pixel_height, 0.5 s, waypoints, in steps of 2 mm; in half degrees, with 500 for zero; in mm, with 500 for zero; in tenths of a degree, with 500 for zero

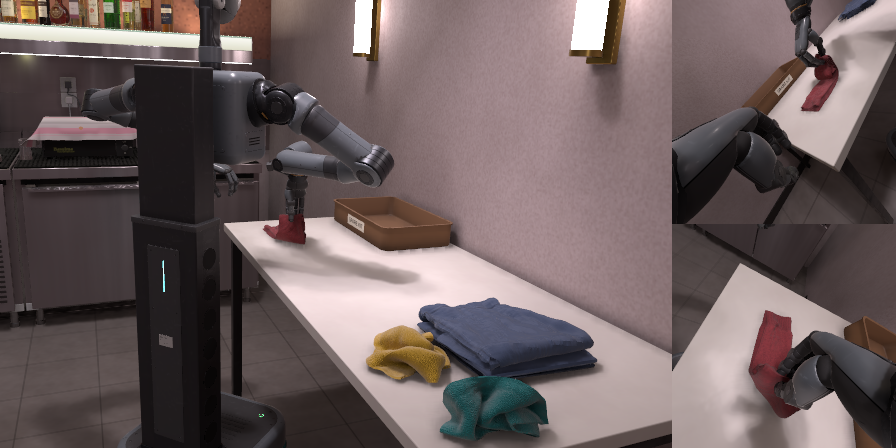R -128 482 1924, 0 96 -29, -5 29 95, 3, tips 16 38 122, 24 57 125, 6 58 124, -13 52 121. L -393 463 2186, 20 98 -2, -97 20 13, 28, tips 17 -25 124, 26 -69 125, 6 -69 124, -15 -69 121. Base. Camera 1367, 1 25 97, 100 -4 0

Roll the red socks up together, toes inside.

R290224434517514498497t503512496i499491497m500497499r500501500 L223192452500500500501t500500500i500500500m500500500r500500500 B500500500
